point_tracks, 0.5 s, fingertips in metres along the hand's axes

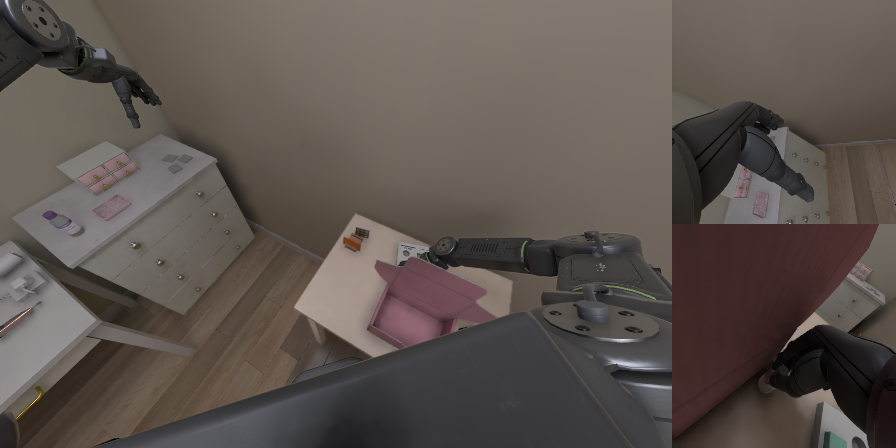R 223 209 752, -5 77 63, -99 -14 9, 6, tips 14 29 104, 20 46 105, 5 49 105, -8 34 49, -18 35 43. L -429 -254 507, 0 59 81, 4 81 -59, 81, tips 13 10 103, 18 -89 104, 3 -90 105, -11 -90 102, -24 -88 86. Base. Head -15 54. Camera 1561, 0 -59 -81
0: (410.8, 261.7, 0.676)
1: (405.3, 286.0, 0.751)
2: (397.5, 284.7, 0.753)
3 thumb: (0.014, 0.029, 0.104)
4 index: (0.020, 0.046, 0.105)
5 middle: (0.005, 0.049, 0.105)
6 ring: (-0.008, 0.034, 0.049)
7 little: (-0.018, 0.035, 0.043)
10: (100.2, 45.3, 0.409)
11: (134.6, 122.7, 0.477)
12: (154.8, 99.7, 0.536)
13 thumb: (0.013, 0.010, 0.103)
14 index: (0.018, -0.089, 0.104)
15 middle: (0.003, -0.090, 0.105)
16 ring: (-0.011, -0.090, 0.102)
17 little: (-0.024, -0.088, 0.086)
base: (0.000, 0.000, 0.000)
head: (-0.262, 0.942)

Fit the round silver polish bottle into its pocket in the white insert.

0: (416.5, 249.4, 0.667)
1: (407.9, 275.5, 0.741)
2: (401.8, 273.6, 0.745)
3 thumb: (0.013, 0.041, 0.100)
4 index: (0.019, 0.040, 0.102)
5 middle: (0.005, 0.040, 0.102)
6 ring: (-0.008, 0.035, 0.047)
7 little: (-0.018, 0.034, 0.044)
10: (100.4, 45.3, 0.410)
11: (134.7, 122.7, 0.477)
12: (155.0, 99.7, 0.536)
